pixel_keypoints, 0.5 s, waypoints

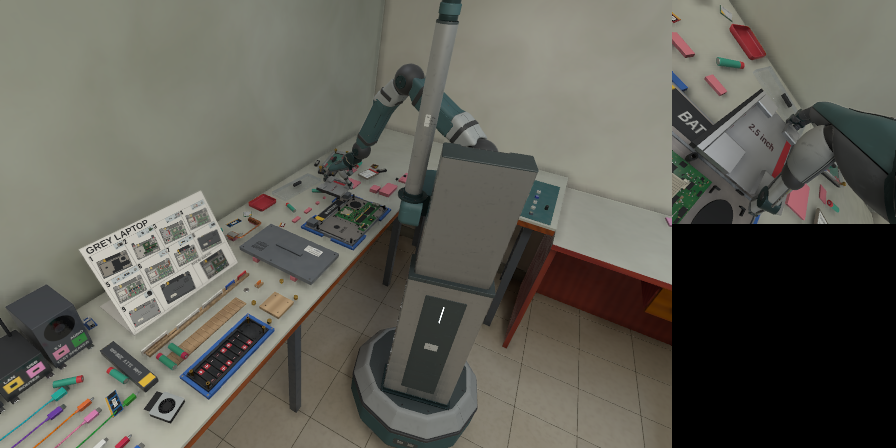R 8 -183 1692, 5 69 72, -86 -34 38, 96, tips 15 -20 119, 21 111 121, 4 110 123. Base. Camera 1737, 5 -81 -58

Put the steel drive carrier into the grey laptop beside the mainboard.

R499406500t498514504i499485505m500491502 B412498520
